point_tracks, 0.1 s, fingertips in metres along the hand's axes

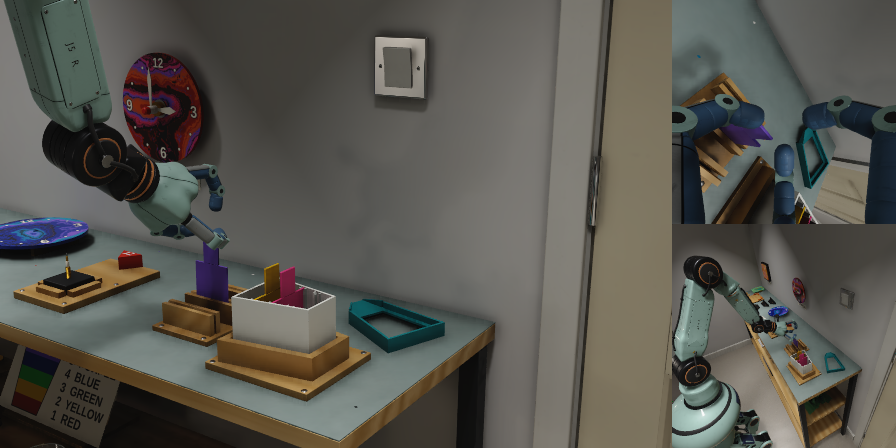R -173 1 1200, 47 36 81, 87 -33 -37, 36, tips 0 -26 133, 22 12 133, -23 13 133. Base. Camera 472, -1 -96 -27
0: (156.2, 190.6, 1.103)
1: (195.1, 230.2, 1.210)
2: (227.7, 217.1, 1.189)
3 thumb: (0.000, -0.026, 0.133)
4 index: (0.022, 0.012, 0.133)
5 middle: (-0.023, 0.013, 0.133)
base: (0.000, 0.000, 0.000)

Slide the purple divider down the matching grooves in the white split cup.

0: (155.8, 184.1, 1.101)
1: (194.8, 224.4, 1.208)
2: (227.5, 211.2, 1.187)
3 thumb: (0.000, -0.027, 0.133)
5 middle: (-0.022, 0.013, 0.133)
